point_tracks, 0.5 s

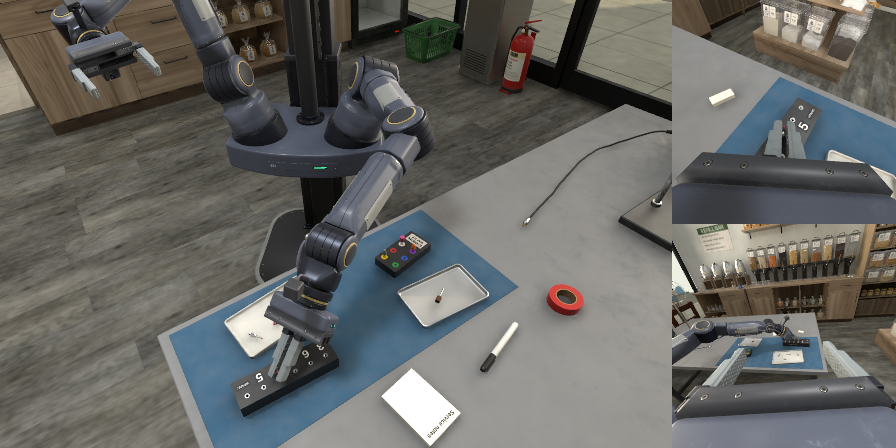R -397 -273 800, 66 63 -40, -74 50 -45, 110. L -94 244 703, -38 92 -6, -85 -33 41, 6. Camera 701, -4 -73 -68
0: (96.2, 48.4, 0.848)
1: (156.4, 66.6, 0.829)
2: (89.6, 90.2, 0.771)
10: (306.3, 303.0, 0.710)
11: (272.1, 366.9, 0.708)
12: (284.5, 374.3, 0.698)

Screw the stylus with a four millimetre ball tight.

0: (96.2, 48.4, 0.848)
1: (156.3, 66.6, 0.829)
2: (89.5, 90.1, 0.771)
10: (322.5, 315.2, 0.693)
11: (272.8, 362.5, 0.715)
12: (285.6, 380.6, 0.691)
